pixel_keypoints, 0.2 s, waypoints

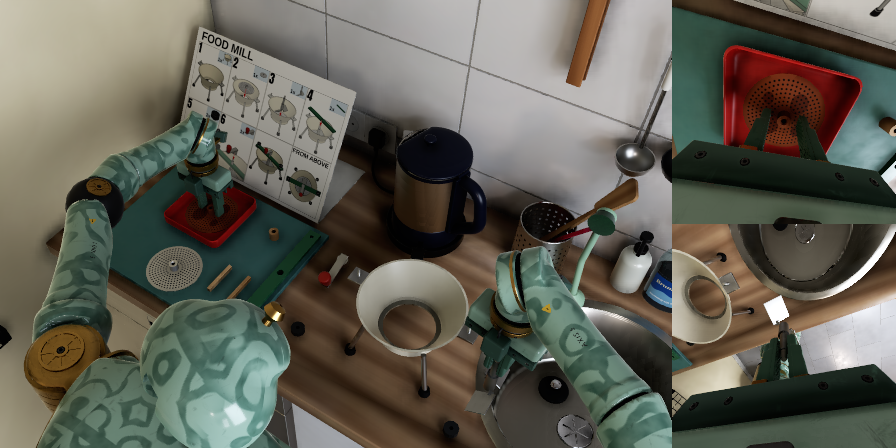R 237 205 1050, -1 65 76, 74 51 -43, 11. L -272 -39 1550, 0 66 75, 83 42 -36, 36. Base. Camera 1186, -1 -65 -76

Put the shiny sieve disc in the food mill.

R675640499653700497665711502 L359408475378476477357460477 B500500500
